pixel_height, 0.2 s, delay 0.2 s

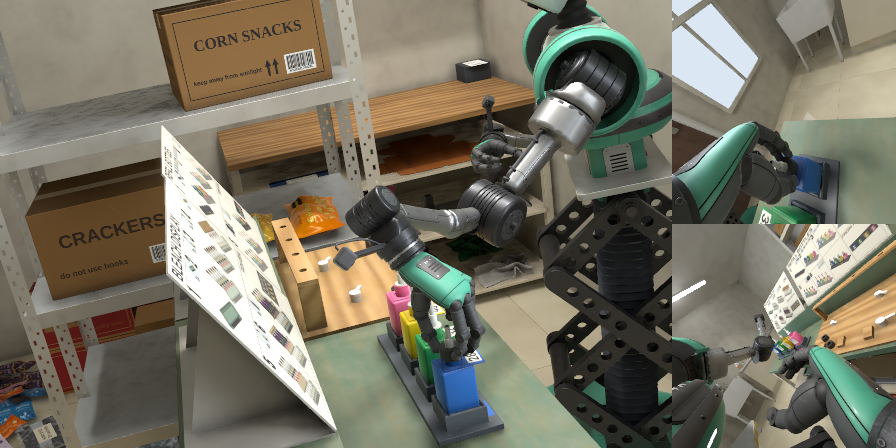R 286 524 1657, 45 1 -89, -89 1 -45, 51, tips 15 14 124, 24 80 126, 6 80 125, -10 40 66, -21 39 60. L 63 577 996, 1 100 0, -79 1 61, 24, tips 15 -25 124, 24 -63 125, 6 -66 126, -10 -40 63, -21 -39 57. Base. Camera 707, -6 34 94, 99 17 0

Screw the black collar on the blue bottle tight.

R507159183500500500499t500500500i500500500m499499500r500500500l500500500 L450347129500532500485t502475492i498511497m500514495r500500496l500500496 B500500500
